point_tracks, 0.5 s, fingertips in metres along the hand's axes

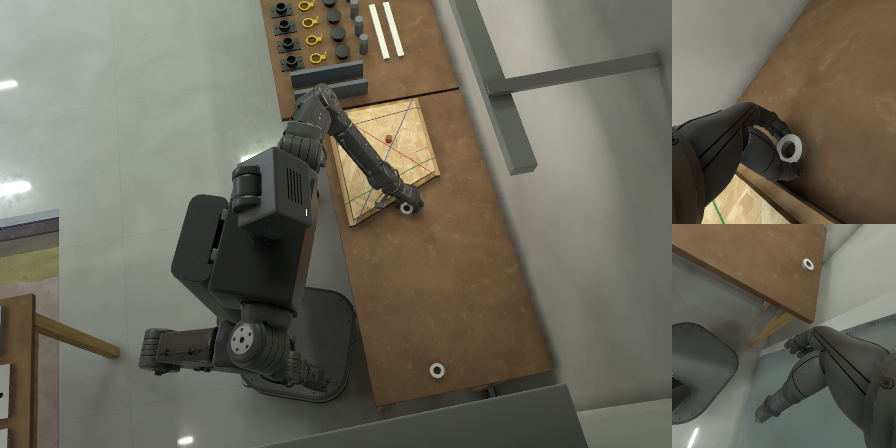R -78 414 1510, -29 31 90, 94 25 22, 81, tips 13 -10 103, 18 89 104, 3 90 105, -11 90 102, -24 88 86. L 232 -52 1775, 2 38 93, -99 -14 8, 37, tips 12 -12 104, 20 -61 105, 5 -63 105, -8 -33 55, -18 -33 50. Base. Camera 1645, -3 -38 -93
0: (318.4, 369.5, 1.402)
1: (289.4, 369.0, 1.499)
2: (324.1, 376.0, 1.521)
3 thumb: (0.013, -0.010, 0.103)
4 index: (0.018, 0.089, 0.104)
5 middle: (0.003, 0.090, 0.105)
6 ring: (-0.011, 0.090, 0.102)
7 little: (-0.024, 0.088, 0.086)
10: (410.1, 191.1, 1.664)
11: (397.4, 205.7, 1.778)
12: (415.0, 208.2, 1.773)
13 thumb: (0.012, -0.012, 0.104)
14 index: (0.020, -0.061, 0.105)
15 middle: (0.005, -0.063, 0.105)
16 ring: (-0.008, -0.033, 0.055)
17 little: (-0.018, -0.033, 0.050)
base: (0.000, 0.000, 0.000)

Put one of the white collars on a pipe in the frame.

0: (318.4, 369.5, 1.402)
1: (289.5, 369.0, 1.499)
2: (324.2, 376.0, 1.521)
10: (410.0, 191.2, 1.664)
11: (400.3, 206.1, 1.777)
12: (412.2, 207.8, 1.774)
13 thumb: (0.015, -0.039, 0.099)
14 index: (0.019, -0.049, 0.103)
15 middle: (0.005, -0.051, 0.102)
16 ring: (-0.008, -0.034, 0.051)
17 little: (-0.017, -0.033, 0.047)
